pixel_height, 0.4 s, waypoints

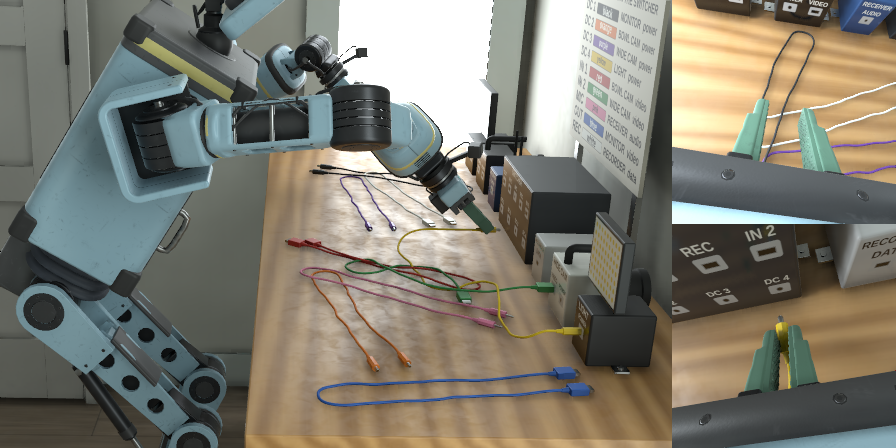R 306 609 1780, 70 71 5, 7 0 -100, 11. L 110 532 2292, 71 70 -9, -11 -2 -99, 30. Base. Camera 679, 1 33 94, 100 -4 0

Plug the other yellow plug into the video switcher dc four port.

R497236046500500500489 L373118147501499500500 B500500500
